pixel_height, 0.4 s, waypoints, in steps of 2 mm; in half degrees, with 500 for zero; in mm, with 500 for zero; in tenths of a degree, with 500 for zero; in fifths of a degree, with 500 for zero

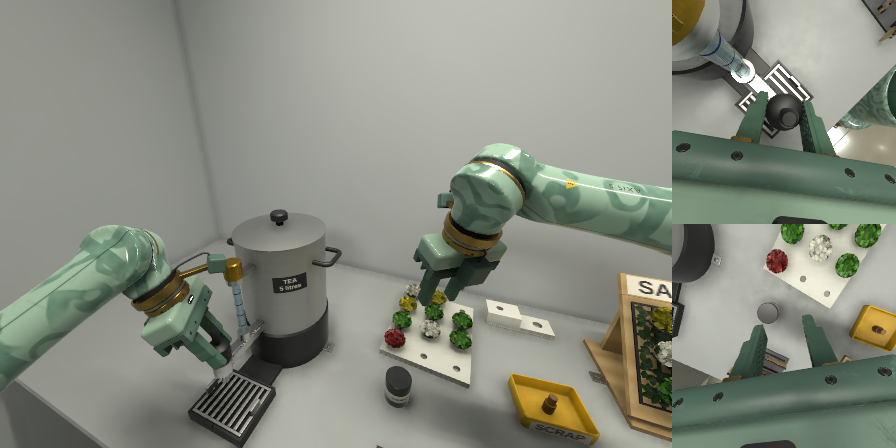R 170 279 355, -7 96 26, 97 0 26, 41. L -194 364 321, 42 90 7, 18 0 -98, 35. Base. Head -20 23. Camera 1269, 0 39 92, 100 0 0

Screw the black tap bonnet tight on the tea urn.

R437294495 L219349452501553499489 B500500501 E501500
